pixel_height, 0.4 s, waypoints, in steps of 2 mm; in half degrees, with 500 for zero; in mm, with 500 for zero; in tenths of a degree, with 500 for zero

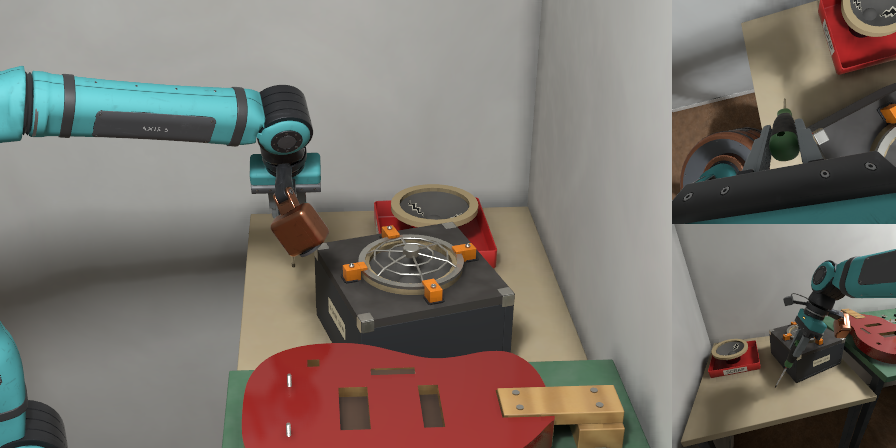R -94 856 1654, -1 90 43, 100 0 2, 31. Base. Camera 1814, -1 47 88, 100 2 0

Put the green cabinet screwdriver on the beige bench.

R282249449487500500492 B500500500
